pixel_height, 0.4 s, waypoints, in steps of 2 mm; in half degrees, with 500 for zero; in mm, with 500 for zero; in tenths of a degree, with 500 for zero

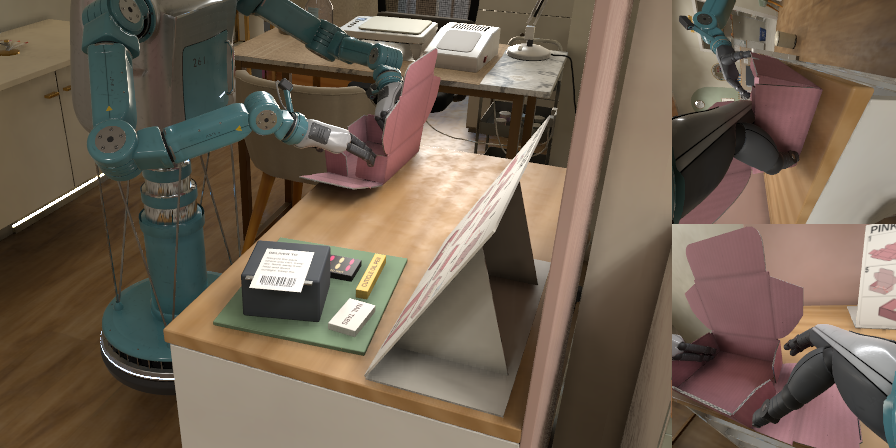R 24 592 1436, 31 67 67, 91 0 -42, 96, tips 15 -12 123, 22 106 124, 4 106 126. L 167 644 1638, 53 77 -35, 48 7 87, 6, tips 17 -34 124, 21 -55 125, 3 -55 125. Base. Camera 1486, 0 47 88, 100 -1 0

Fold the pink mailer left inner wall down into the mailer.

R347157441518500491500t500500500i500499500m500500499 L403141419500500500494t502495498i500502500m500502499 B500500500
